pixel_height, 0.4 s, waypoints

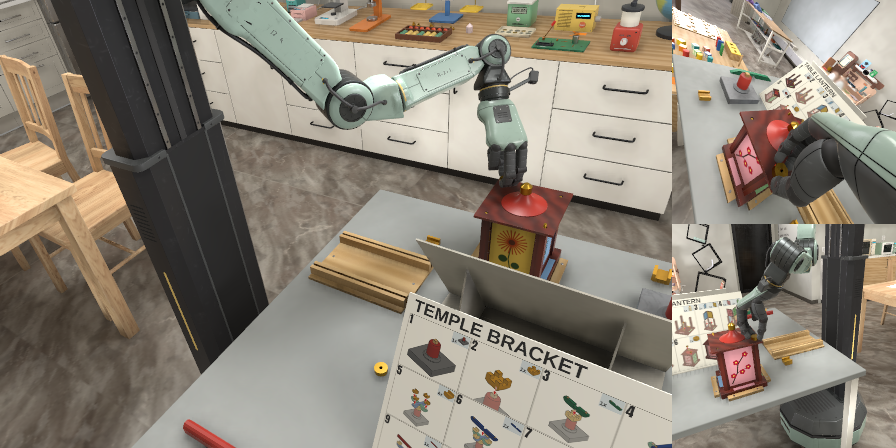R 312 625 964, 0 100 0, 3 0 -100, 21, tips 19 37 148, 31 77 150, 7 77 150, -14 51 68. Base. Camera 824, -7 60 80, 99 11 0

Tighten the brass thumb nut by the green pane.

R505173201499424500509t500495500i500504500m500504499r500499502 B500500500
